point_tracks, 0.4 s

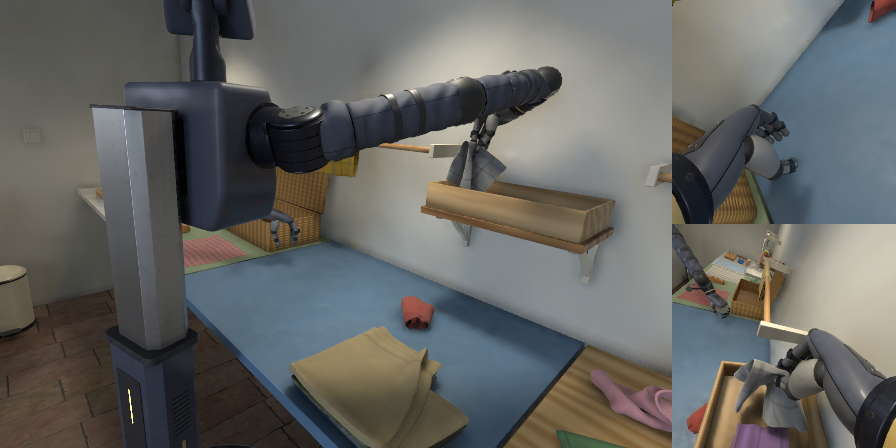R 386 -215 1030, -35 89 30, -34 -42 84, 0, tips 15 33 124, 21 47 124, 5 47 125, -13 47 122, -27 49 109. L -186 65 1376, 9 95 31, -95 17 -25, 36, tips 15 -21 125, 21 -73 125, 4 -72 125, -13 -73 122, -27 -75 109. Base. Camera 556, 5 -96 -27
0: (493.9, 103.6, 0.994)
1: (475.6, 146.8, 1.022)
2: (470.9, 145.0, 1.038)
3: (0.015, 0.033, 0.124)
4: (0.021, 0.047, 0.124)
5: (0.005, 0.047, 0.125)
6: (-0.013, 0.047, 0.122)
7: (-0.027, 0.049, 0.109)
10: (280.7, 209.6, 1.339)
11: (277.5, 241.8, 1.369)
12: (292.4, 239.1, 1.383)
13: (0.015, -0.021, 0.125)
14: (0.021, -0.073, 0.125)
15: (0.004, -0.072, 0.125)
16: (-0.013, -0.073, 0.122)
17: (-0.027, -0.075, 0.109)
base: (0.000, 0.000, 0.000)

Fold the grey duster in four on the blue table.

0: (488.3, 105.5, 1.007)
1: (470.4, 148.2, 1.040)
2: (465.5, 146.1, 1.056)
3: (0.018, 0.062, 0.111)
4: (0.019, 0.031, 0.117)
5: (0.005, 0.039, 0.120)
7: (-0.027, 0.050, 0.109)
14: (0.021, -0.072, 0.125)
